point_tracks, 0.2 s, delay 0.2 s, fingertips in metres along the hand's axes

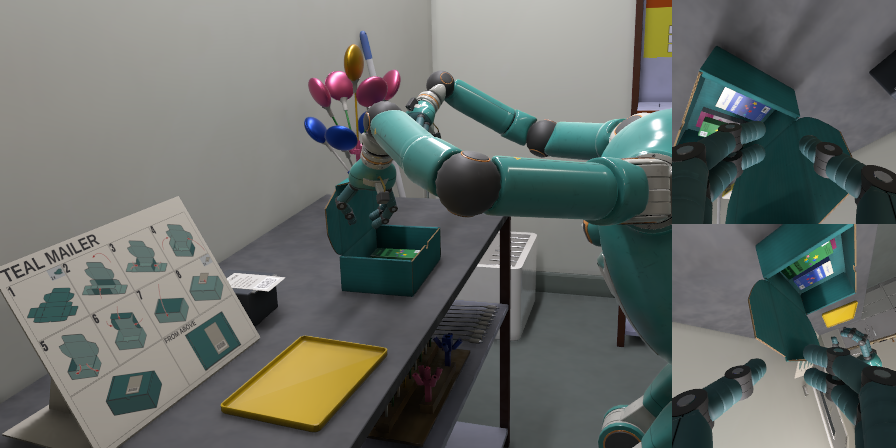R 147 -181 1847, -50 73 -47, 65 -4 -76, 32, tips 0 -24 145, 12 25 146, -12 25 147. L 54 -11 1531, -14 73 67, -98 2 -22, 29, tips 0 22 143, 12 -24 145, -12 -24 145. Base. Camera 593, -6 -96 -28
0: (419.3, 113.8, 1.904)
1: (389.1, 148.3, 1.867)
2: (404.6, 145.7, 1.828)
3 thumb: (0.000, -0.024, 0.145)
4 index: (0.012, 0.025, 0.146)
5 middle: (-0.012, 0.025, 0.147)
10: (372.6, 170.4, 1.451)
11: (350.3, 217.6, 1.526)
12: (374.0, 217.2, 1.536)
13 thumb: (0.000, 0.022, 0.143)
14 index: (0.012, -0.024, 0.145)
15 middle: (-0.012, -0.024, 0.145)
base: (0.000, 0.000, 0.000)

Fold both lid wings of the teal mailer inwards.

0: (411.4, 109.6, 1.900)
1: (383.7, 148.4, 1.875)
2: (398.9, 150.0, 1.846)
3 thumb: (0.000, -0.018, 0.144)
4 index: (0.012, 0.020, 0.146)
5 middle: (-0.012, 0.021, 0.145)
10: (338.9, 156.4, 1.414)
11: (324.1, 199.9, 1.504)
12: (344.4, 202.7, 1.503)
13 thumb: (0.000, 0.014, 0.142)
14 index: (0.012, -0.016, 0.145)
15 middle: (-0.012, -0.016, 0.145)
